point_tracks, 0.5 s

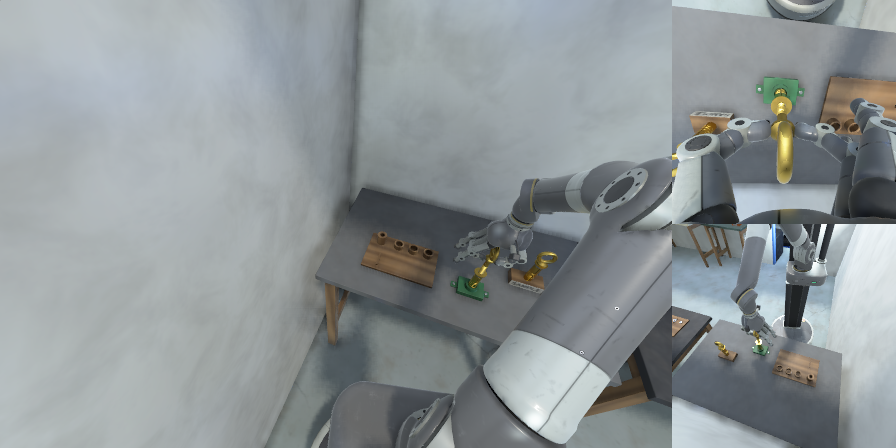R 494 118 876, -4 67 74, -94 -28 21, 26, tips 0 -27 158, 30 95 176, 0 22 160, -30 94 177. Base. Camera 906, 0 -68 -73
0: (506.3, 235.6, 0.787)
1: (495.2, 261.5, 0.871)
2: (480.2, 257.2, 0.881)
3: (0.000, -0.027, 0.158)
4: (0.030, 0.095, 0.176)
5: (0.000, 0.022, 0.160)
6: (-0.030, 0.094, 0.177)
base: (0.000, 0.000, 0.000)

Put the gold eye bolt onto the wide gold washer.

0: (500.9, 244.0, 0.814)
1: (488.3, 267.6, 0.899)
2: (478.5, 264.7, 0.906)
3: (0.000, -0.018, 0.153)
5: (0.000, 0.009, 0.154)
